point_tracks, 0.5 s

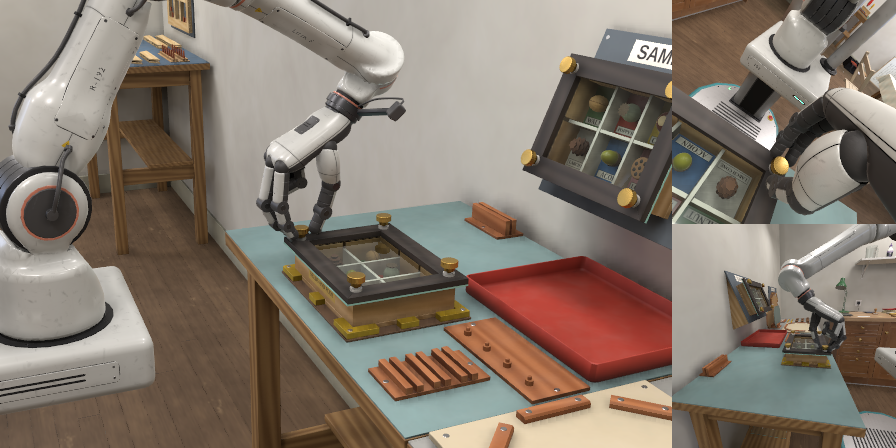R -55 2 1387, -2 94 35, -92 13 -38, 23, tips 21 45 176, 34 89 178, 8 88 178, -14 61 80, -31 59 72. Base. Camera 555, 1 -94 -33
0: (301.8, 154.4, 1.345)
1: (313.6, 222.5, 1.395)
2: (289.6, 225.8, 1.379)
3: (0.021, 0.045, 0.176)
4: (0.034, 0.089, 0.178)
5: (0.008, 0.088, 0.178)
6: (-0.014, 0.061, 0.080)
7: (-0.031, 0.059, 0.072)
base: (0.000, 0.000, 0.000)

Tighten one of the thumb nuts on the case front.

0: (300.6, 153.1, 1.350)
1: (302.0, 218.2, 1.414)
2: (298.7, 228.3, 1.365)
3: (0.021, 0.041, 0.176)
4: (0.034, 0.093, 0.178)
5: (0.009, 0.093, 0.178)
6: (-0.014, 0.058, 0.089)
7: (-0.030, 0.056, 0.079)
